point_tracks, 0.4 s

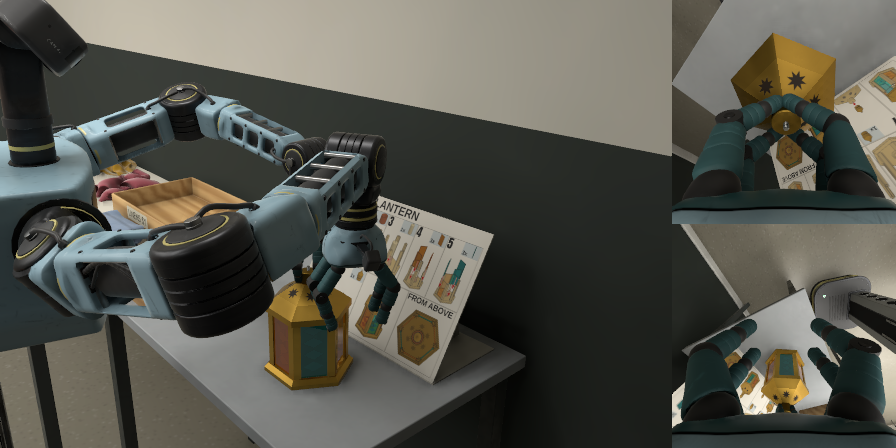R 24 123 902, 0 94 35, -97 9 -24, 55, tips 18 -36 131, 19 36 131, -19 36 131, -19 -36 131. L -50 94 1188, 0 94 34, 2 -34 94, 0, tips 21 5 128, 19 -7 130, -19 -5 130, -19 9 130. Base. Camera 704, 1 -94 -35
0: (353.5, 231.3, 0.860)
1: (377.8, 307.7, 0.911)
2: (326.3, 314.1, 0.893)
3: (0.018, -0.036, 0.131)
4: (0.019, 0.036, 0.131)
5: (-0.019, 0.036, 0.131)
6: (-0.019, -0.036, 0.131)
10: (307.1, 212.1, 1.147)
11: (308.1, 271.4, 1.197)
12: (307.4, 275.9, 1.179)
13: (0.021, 0.005, 0.128)
14: (0.019, -0.007, 0.130)
15: (-0.019, -0.005, 0.130)
16: (-0.019, 0.009, 0.130)
base: (0.000, 0.000, 0.000)

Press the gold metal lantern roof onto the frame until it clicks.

0: (353.2, 231.2, 0.860)
1: (377.9, 307.6, 0.912)
2: (325.7, 314.1, 0.893)
4: (0.019, 0.037, 0.131)
10: (307.0, 212.2, 1.148)
11: (308.5, 268.5, 1.211)
12: (307.0, 278.9, 1.167)
13: (0.020, 0.023, 0.131)
14: (0.019, -0.022, 0.131)
15: (-0.019, -0.022, 0.131)
16: (-0.019, 0.022, 0.131)
